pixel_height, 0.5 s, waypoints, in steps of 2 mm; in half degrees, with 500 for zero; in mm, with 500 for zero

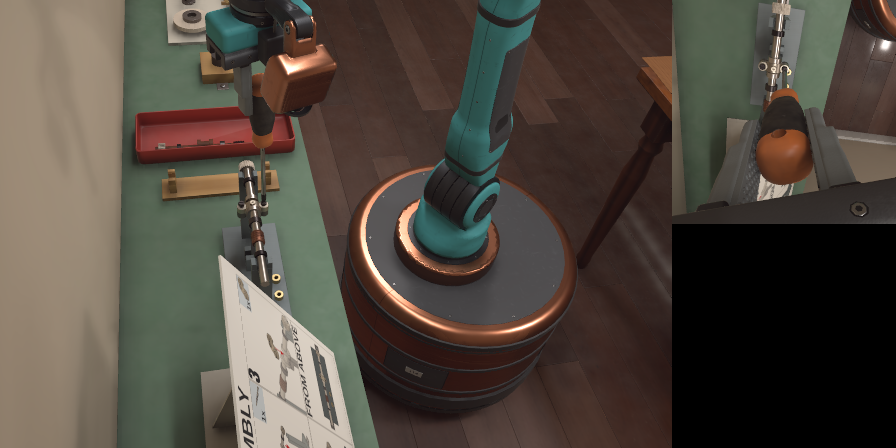R -54 504 637, 0 100 0, 84 0 54, 31. Camera 1684, 6 75 66, 100 -8 0

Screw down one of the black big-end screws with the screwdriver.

R259101587500480500469
